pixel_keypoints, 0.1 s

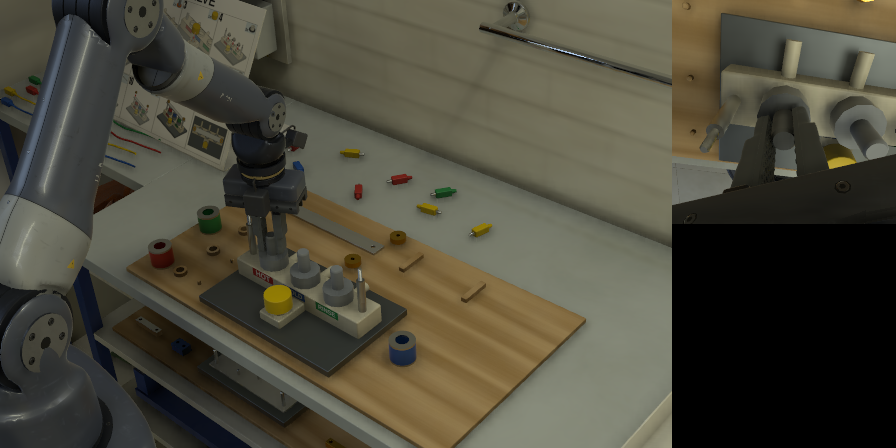R -96 28 1564, 7 82 57, 95 12 -28, 17. Base. Camera 1768, -7 -82 -57

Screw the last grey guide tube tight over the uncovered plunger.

R427425500429524499442526502 B500500500
